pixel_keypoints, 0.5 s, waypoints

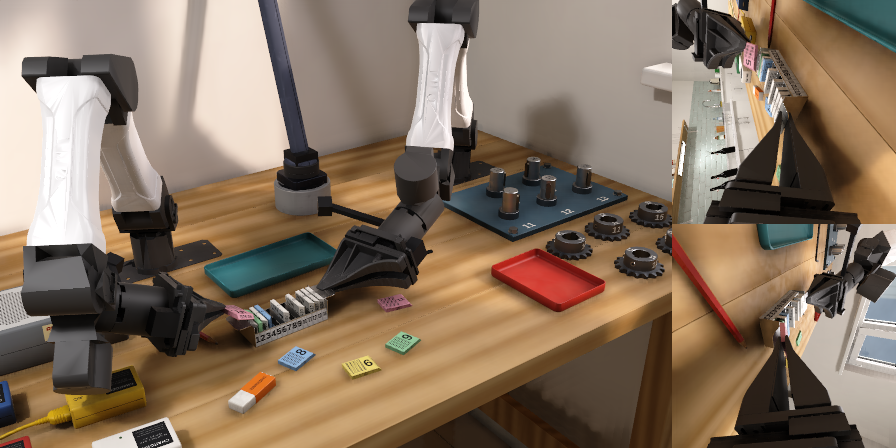R -152 106 934, 82 16 55, 25 -96 -9, 5. L -14 84 1012, -59 68 -45, 30 69 65, 6. Camera 1347, -3 -90 -44

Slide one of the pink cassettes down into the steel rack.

R301534488379599491387578495 L538501500492597499487583502
